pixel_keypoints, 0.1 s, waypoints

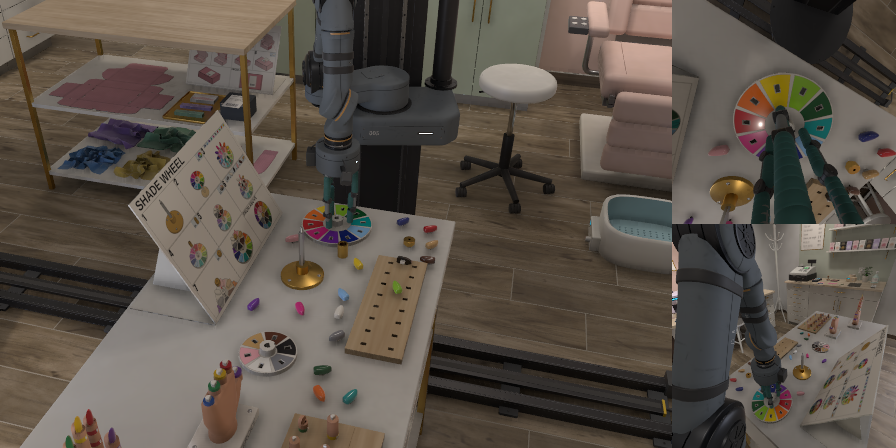R 2 -18 1711, -1 82 57, 57 -46 68, 48. Base. Camera 985, 1 -82 -57

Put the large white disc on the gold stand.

R500425501497492509503485493 B500500500
